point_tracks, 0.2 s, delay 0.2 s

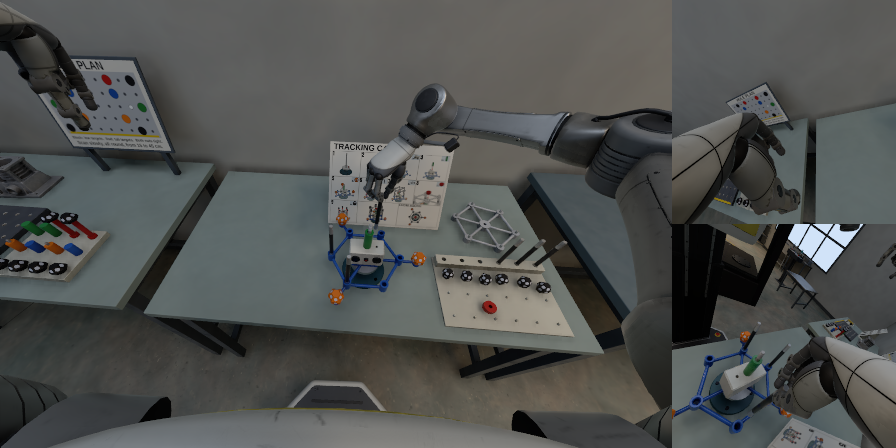R 128 -78 638, 2 64 77, -91 33 -26, 3, tips 17 43 134, 25 62 134, 6 62 132, -11 43 72. L -403 -183 378, 0 64 77, 47 68 -56, 35, tips 13 -16 134, 16 -87 136, 7 -47 80, -11 -43 71. Base. Camera 1485, 0 -64 -77
0: (389.1, 156.2, 0.545)
1: (385.6, 192.9, 0.641)
2: (378.4, 195.4, 0.635)
3: (0.017, 0.043, 0.134)
4: (0.025, 0.062, 0.134)
5: (0.006, 0.062, 0.132)
6: (-0.011, 0.043, 0.072)
10: (4.2, 9.4, 0.286)
11: (82.3, 116.4, 0.363)
12: (86.9, 102.5, 0.394)
13: (0.013, -0.016, 0.134)
14: (0.016, -0.087, 0.136)
15: (0.007, -0.047, 0.080)
16: (-0.011, -0.043, 0.071)
base: (0.000, 0.000, 0.000)

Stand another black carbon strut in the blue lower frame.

0: (356.6, 155.7, 0.561)
1: (357.3, 191.5, 0.656)
2: (350.8, 193.8, 0.651)
3: (0.019, 0.050, 0.132)
4: (0.024, 0.058, 0.133)
5: (0.006, 0.059, 0.130)
6: (-0.011, 0.043, 0.071)
10: (3.7, 9.6, 0.286)
11: (82.0, 116.5, 0.363)
12: (86.7, 102.6, 0.394)
13: (0.013, -0.015, 0.134)
16: (-0.011, -0.044, 0.071)
